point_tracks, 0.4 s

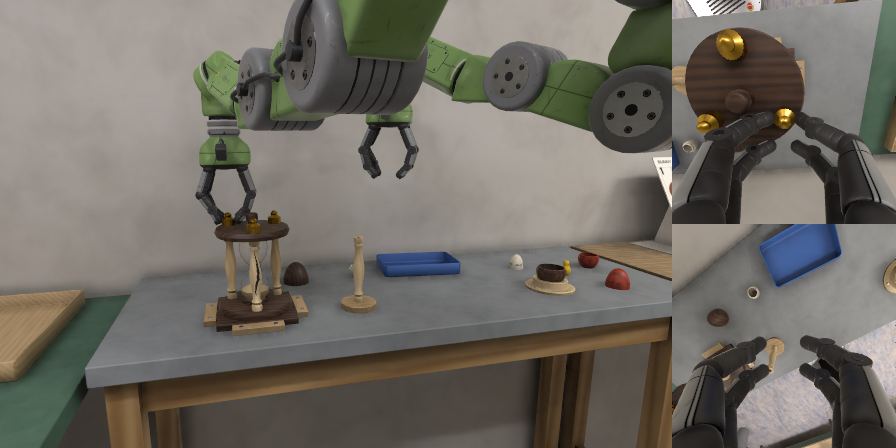R 109 -110 915, 0 98 20, 96 5 -28, 37, tips 18 -27 147, 18 26 147, -18 26 147, -18 -26 147. L -206 -17 848, 1 98 19, -99 4 -13, 21, tips 18 19 147, 18 -18 147, -18 -16 147, -18 16 147. Base. Camera 334, -1 -98 -20
0: (388.7, 110.4, 0.892)
1: (374.2, 169.7, 0.923)
2: (401.2, 170.2, 0.907)
3: (0.018, -0.027, 0.147)
4: (0.018, 0.026, 0.147)
5: (-0.018, 0.026, 0.147)
6: (-0.018, -0.026, 0.147)
10: (224.2, 150.9, 0.825)
11: (217.2, 214.3, 0.846)
12: (238.9, 213.6, 0.851)
13: (0.018, 0.019, 0.147)
14: (0.018, -0.018, 0.147)
15: (-0.018, -0.016, 0.147)
16: (-0.018, 0.016, 0.147)
base: (0.000, 0.000, 0.000)

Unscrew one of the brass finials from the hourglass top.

0: (388.6, 110.5, 0.892)
1: (374.0, 169.8, 0.923)
2: (401.2, 170.2, 0.907)
10: (223.1, 151.6, 0.824)
11: (220.6, 215.1, 0.845)
12: (233.2, 214.4, 0.851)
13: (0.019, 0.007, 0.143)
14: (0.018, -0.004, 0.142)
15: (-0.018, -0.002, 0.141)
16: (-0.018, 0.003, 0.141)
